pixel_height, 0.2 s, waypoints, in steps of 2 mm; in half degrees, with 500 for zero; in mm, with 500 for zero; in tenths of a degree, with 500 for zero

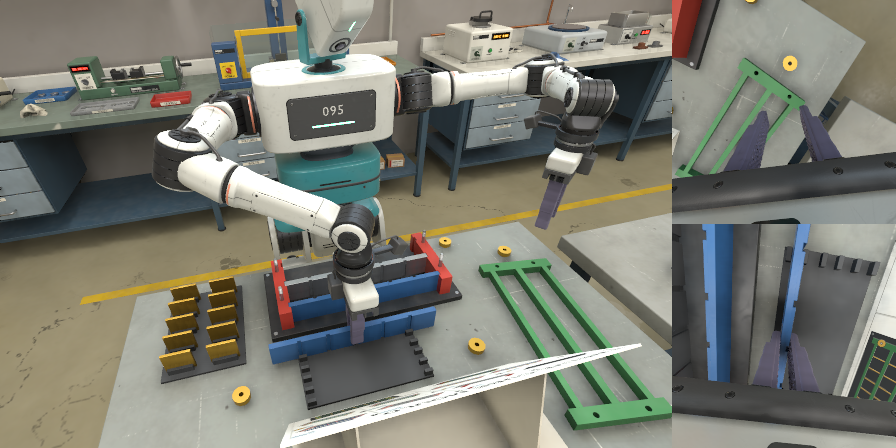R 12 606 466, 0 100 0, 24 0 -97, 12. L 441 483 666, 0 100 1, 64 0 76, 46. Base. Camera 1464, -3 59 81, 100 4 0

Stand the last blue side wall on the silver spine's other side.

R355323443500500500488 L545215491 B500500500
